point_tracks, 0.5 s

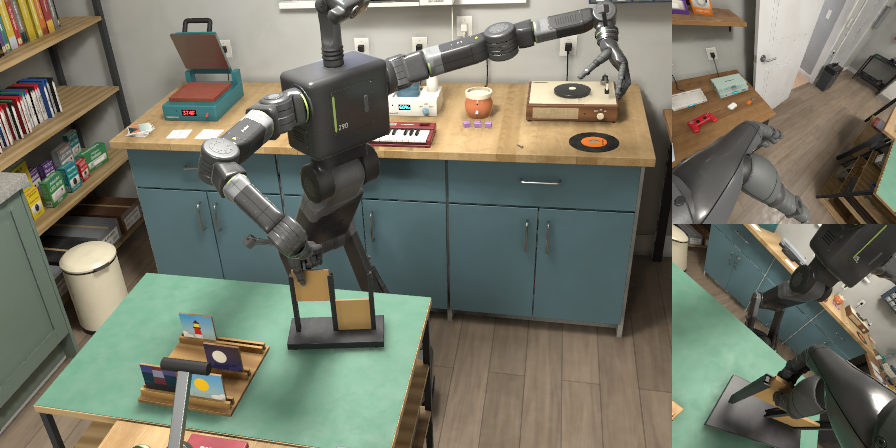R -82 137 1822, 13 85 52, 18 -53 83, 2, tips 15 37 124, 24 52 125, 6 55 125, -10 43 56, -22 41 51. L 760 -404 2074, -55 84 1, -74 -49 46, 96, tips 15 12 123, 21 -106 124, 4 -106 125, -13 -107 122, -28 -104 102. Base. Camera 1215, -9 -86 -50
0: (295.4, 237.5, 1.760)
1: (301.7, 279.8, 1.813)
2: (303.6, 274.7, 1.831)
3: (0.015, 0.037, 0.124)
4: (0.024, 0.052, 0.125)
5: (0.006, 0.055, 0.125)
6: (-0.010, 0.043, 0.056)
7: (-0.022, 0.041, 0.051)
10: (622.1, 47.6, 2.073)
11: (581.1, 74.7, 2.101)
12: (617.8, 90.7, 2.047)
13: (0.015, 0.012, 0.123)
14: (0.021, -0.106, 0.124)
15: (0.004, -0.106, 0.125)
16: (-0.013, -0.107, 0.122)
17: (-0.028, -0.104, 0.102)
base: (0.000, 0.000, 0.000)

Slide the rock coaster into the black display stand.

0: (301.1, 266.4, 1.802)
1: (305.9, 306.8, 1.856)
2: (307.4, 302.0, 1.873)
3: (0.018, 0.045, 0.122)
4: (0.022, 0.046, 0.124)
5: (0.006, 0.052, 0.124)
6: (-0.011, 0.042, 0.056)
7: (-0.021, 0.041, 0.052)
10: (622.4, 47.7, 2.073)
11: (581.4, 74.9, 2.101)
12: (618.1, 90.8, 2.047)
